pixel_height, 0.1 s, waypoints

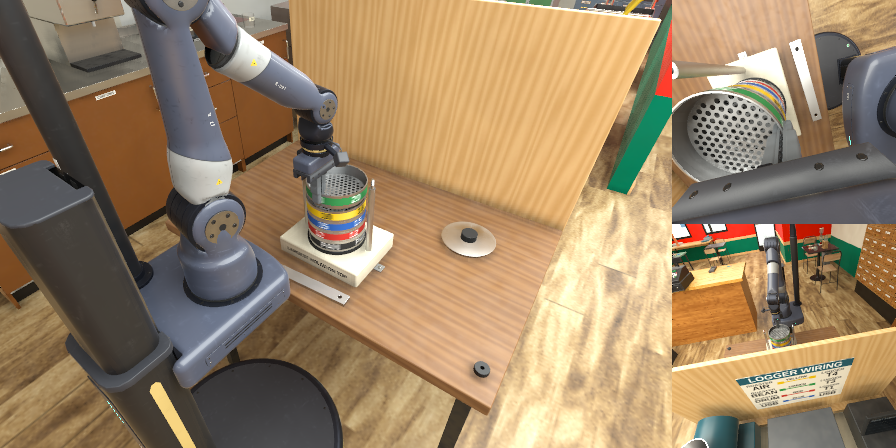R -44 538 756, -1 100 -1, -58 -1 -82, 2. Base. Camera 758, 0 63 77, 100 1 0

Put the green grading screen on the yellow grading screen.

R318200207501500500498 B500499500
